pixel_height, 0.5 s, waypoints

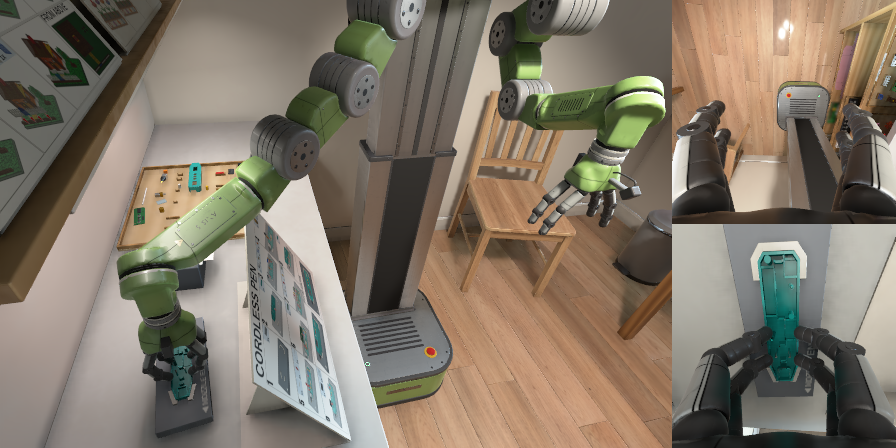R -267 691 398, -1 100 -1, 95 1 32, 23, tips 19 -20 146, 18 19 146, -18 20 146, -18 -22 146. L 521 475 628, 0 100 0, -97 0 -23, 126, tips 18 74 147, 18 -74 147, -18 -74 147, -18 74 147. Base. Camera 734, 3 63 78, 100 -5 0

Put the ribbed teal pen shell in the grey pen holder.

R180363047500500500485t499504499i500492497m500492497r500509498 L568220259500500500500 B500500500
